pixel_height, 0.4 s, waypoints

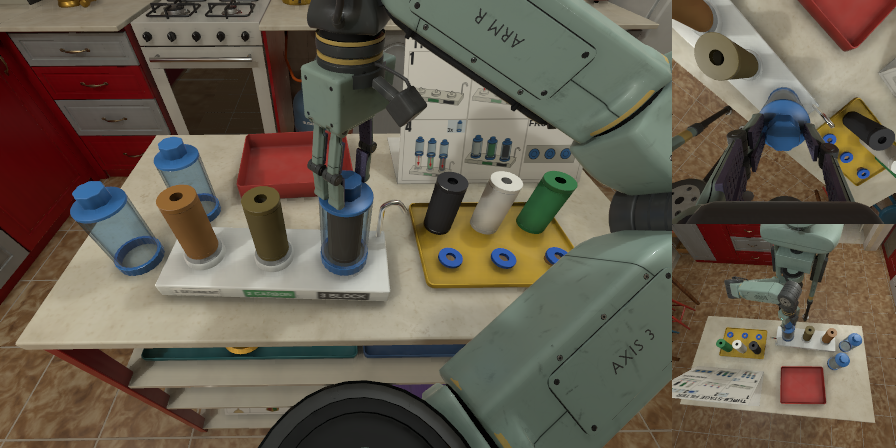R 14 263 315, 0 100 0, 70 0 71, 50. Base. Head 13 48. Camera 472, 0 74 67, 100 0 0

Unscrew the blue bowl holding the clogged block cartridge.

R346178210500532500500 B500500500 E499500
